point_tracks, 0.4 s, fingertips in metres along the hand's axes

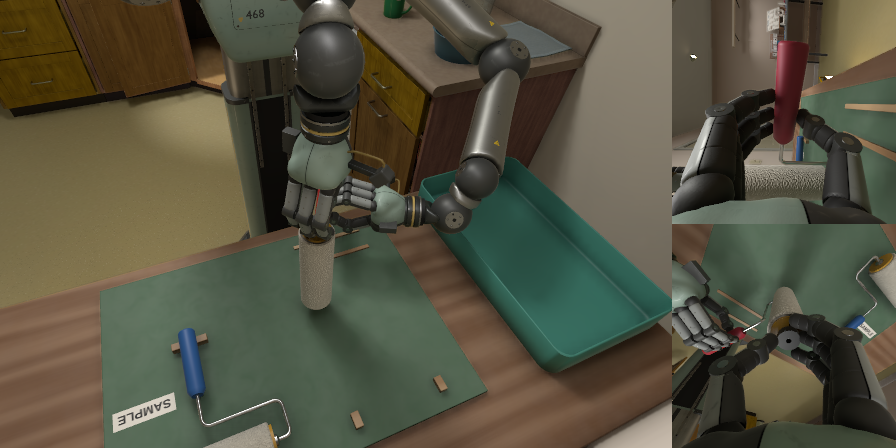R -23 -10 596, -6 70 71, -44 62 -65, 22, tips 0 -16 142, 23 15 145, 0 24 147, -23 15 145. L -16 -33 775, -100 -6 7, 1 68 73, 21, tips 0 22 144, 23 -17 146, 0 -17 146, -23 -17 146. Base. Camera 677, 3 -67 -74
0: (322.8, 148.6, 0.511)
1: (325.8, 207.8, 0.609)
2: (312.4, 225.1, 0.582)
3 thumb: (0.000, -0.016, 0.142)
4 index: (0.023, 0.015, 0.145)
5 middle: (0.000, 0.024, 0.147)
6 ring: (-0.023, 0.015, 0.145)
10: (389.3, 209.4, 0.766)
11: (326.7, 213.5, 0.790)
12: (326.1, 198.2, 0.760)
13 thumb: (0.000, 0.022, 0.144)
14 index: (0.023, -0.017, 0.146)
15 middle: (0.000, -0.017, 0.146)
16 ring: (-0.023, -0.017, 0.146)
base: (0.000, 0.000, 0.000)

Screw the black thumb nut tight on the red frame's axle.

0: (325.1, 152.2, 0.511)
1: (328.8, 216.5, 0.601)
2: (311.7, 220.3, 0.593)
3 thumb: (0.000, -0.008, 0.140)
4 index: (0.023, 0.012, 0.144)
5 middle: (0.000, 0.009, 0.143)
6 ring: (-0.023, 0.012, 0.144)
10: (389.4, 209.4, 0.766)
11: (326.7, 210.7, 0.784)
12: (326.3, 201.0, 0.765)
13 thumb: (0.000, -0.009, 0.129)
14 index: (0.023, 0.001, 0.138)
15 middle: (0.000, 0.001, 0.139)
16 ring: (-0.023, 0.001, 0.139)
